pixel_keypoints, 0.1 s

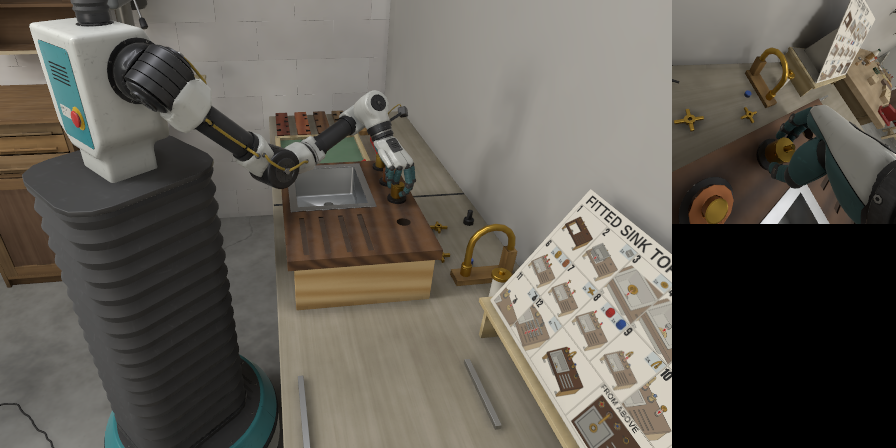R 166 -98 1275, -2 85 53, 62 43 -66, 34, tips 15 22 124, 24 71 126, 6 71 126, -10 43 56, -22 42 51. Base. Camera 786, 1 -84 -54

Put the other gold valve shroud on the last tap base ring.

R564382500549441495571448505t500499500i500501500m500501500r500499501l500499502 B500500500
